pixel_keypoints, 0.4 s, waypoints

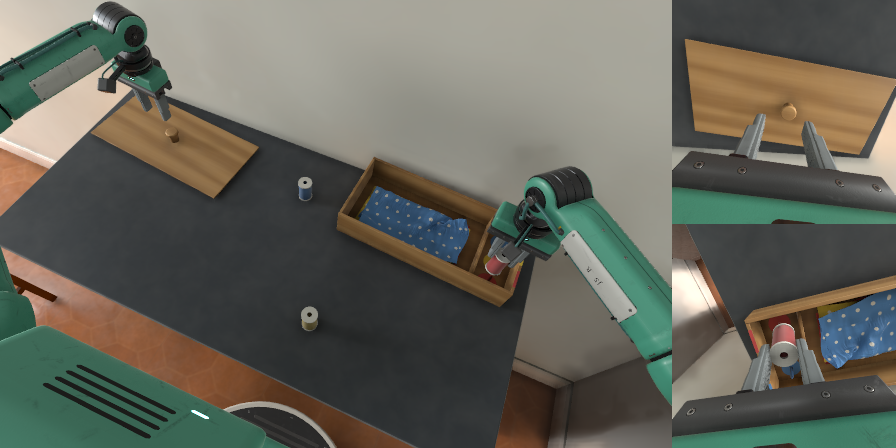R 326 62 824, -6 52 85, -86 -46 23, 31. L -412 -262 973, -4 51 86, -87 -44 22, 46. Base. Camera 1706, 5 -52 -85

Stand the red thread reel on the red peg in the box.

R688512545673564541652548539 L302264500 B500500500
